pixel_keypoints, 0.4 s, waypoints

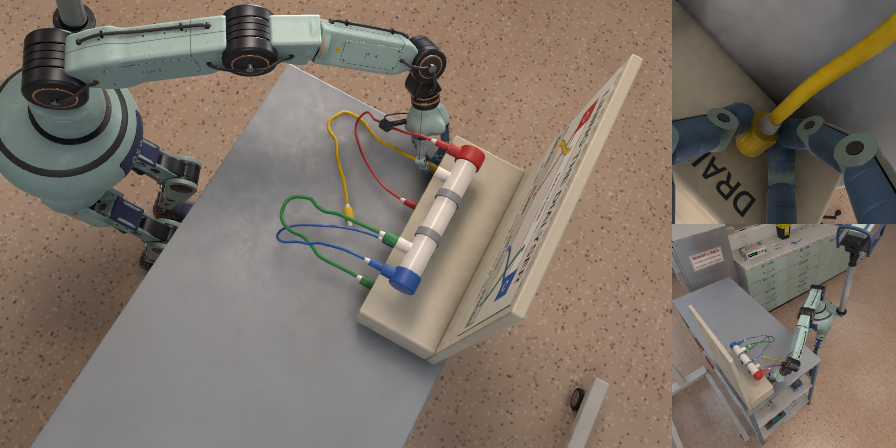R 208 -141 1483, 14 74 66, 38 -66 65, 10, tips 0 -29 145, 4 1 145, -6 1 147. Base. Camera 1393, 7 -30 -95

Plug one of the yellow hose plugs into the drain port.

R589336500589414496595394504t500528487i468483470m535482466
